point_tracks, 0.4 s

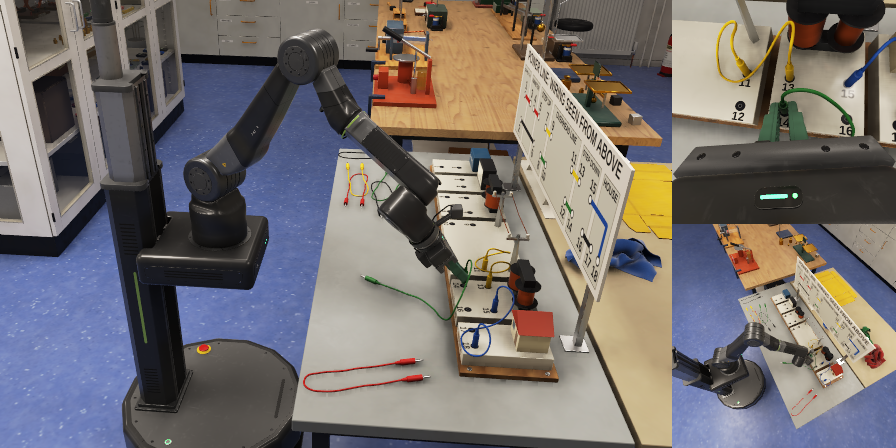R 280 111 1415, 64 62 45, 13 48 -87, 10. Base. Camera 854, 2 -87 -49
0: (429.2, 239.9, 1.362)
1: (458.2, 268.9, 1.429)
2: (462.3, 276.3, 1.402)
base: (0.000, 0.000, 0.000)

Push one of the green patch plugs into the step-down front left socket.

0: (429.2, 246.0, 1.371)
1: (458.0, 276.3, 1.433)
2: (460.7, 281.3, 1.416)
